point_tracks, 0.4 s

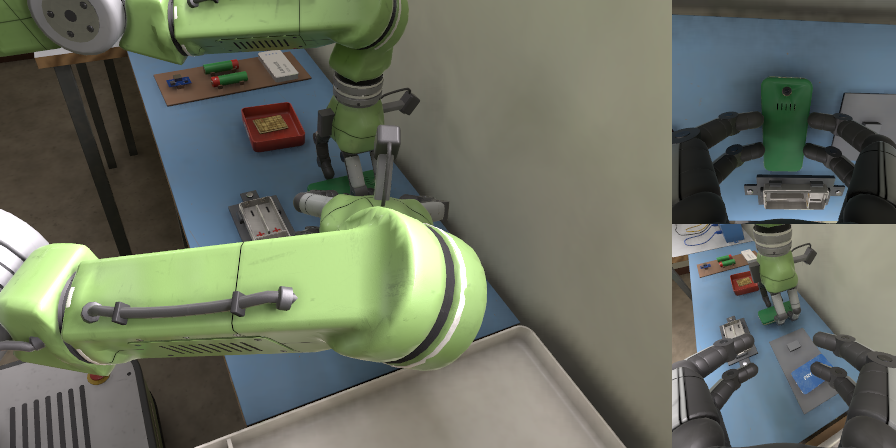R 32 -7 538, 0 -17 99, 100 6 1, 59, tips 19 -38 139, 18 38 139, -18 37 139, -18 -38 139. L 18 -50 749, -5 72 70, 41 65 -64, 41, tips 18 30 131, 18 -27 130, -18 -28 130, -18 29 131. Base. Camera 513, 5 -71 -71
0: (376.1, 240.6, 0.420)
1: (327.7, 214.3, 0.538)
2: (405.6, 218.7, 0.539)
3: (0.019, -0.038, 0.139)
4: (0.018, 0.038, 0.139)
5: (-0.018, 0.037, 0.139)
6: (-0.018, -0.038, 0.139)
10: (354.2, 114.9, 0.666)
11: (356.9, 201.2, 0.730)
12: (338.7, 174.7, 0.769)
13: (0.018, 0.030, 0.131)
14: (0.018, -0.027, 0.130)
15: (-0.018, -0.028, 0.130)
16: (-0.018, 0.029, 0.131)
base: (0.000, 0.000, 0.000)

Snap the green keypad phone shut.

0: (375.8, 240.4, 0.420)
1: (327.2, 214.2, 0.538)
2: (405.4, 218.6, 0.539)
5: (-0.018, 0.038, 0.139)
10: (363.6, 130.5, 0.660)
11: (363.8, 212.8, 0.728)
12: (349.3, 192.0, 0.758)
13: (0.018, 0.029, 0.131)
14: (0.018, -0.022, 0.128)
15: (-0.018, -0.022, 0.128)
16: (-0.018, 0.022, 0.128)
